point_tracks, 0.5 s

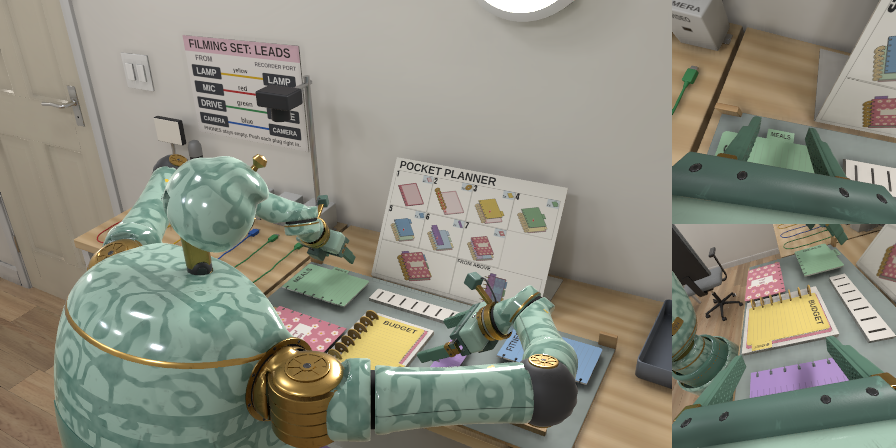R 199 224 1338, -65 34 68, 53 -43 73, 110. L 6 75 1680, 40 40 83, 83 22 -51, 61. Base. Camera 1739, -7 -88 -48
0: (486.5, 323.0, 1.256)
1: (422.5, 356.8, 1.290)
2: (450.7, 320.2, 1.385)
10: (317.0, 235.0, 1.580)
11: (351.5, 257.8, 1.659)
12: (323.9, 249.7, 1.700)
base: (0.000, 0.000, 0.000)

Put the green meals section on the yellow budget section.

0: (486.5, 323.1, 1.256)
1: (422.5, 356.9, 1.290)
2: (450.8, 320.3, 1.385)
10: (319.0, 245.9, 1.594)
11: (352.9, 267.9, 1.673)
12: (325.3, 259.7, 1.714)
